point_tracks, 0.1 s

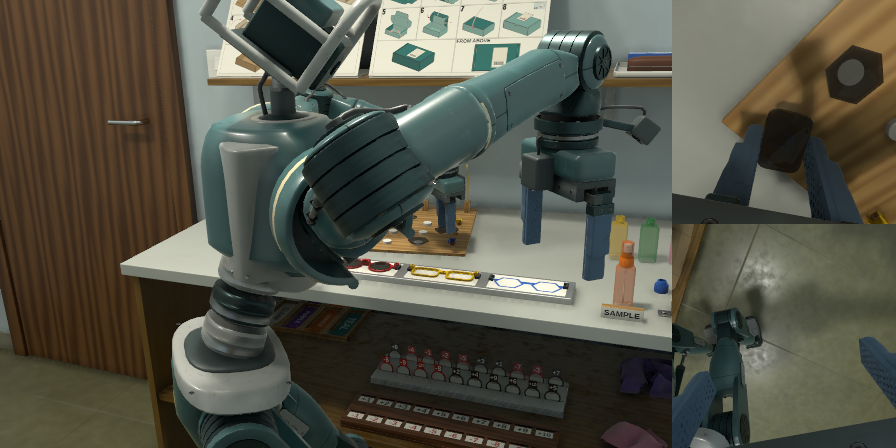R 254 29 767, 5 95 31, 27 29 -92, 110. L 257 3 1573, 11 94 34, -29 -29 91, 32. Base. Camera 1365, -5 -95 -31
0: (565.6, 144.3, 0.730)
1: (528.5, 231.7, 0.827)
2: (595.3, 268.9, 0.708)
10: (442.9, 174.5, 1.533)
11: (440.9, 220.9, 1.597)
12: (450.7, 227.6, 1.549)
base: (0.000, 0.000, 0.000)

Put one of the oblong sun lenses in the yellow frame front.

0: (565.6, 144.1, 0.730)
1: (528.5, 231.5, 0.827)
2: (595.3, 268.7, 0.708)
10: (445.6, 179.0, 1.490)
11: (445.4, 226.9, 1.551)
12: (451.6, 233.8, 1.505)
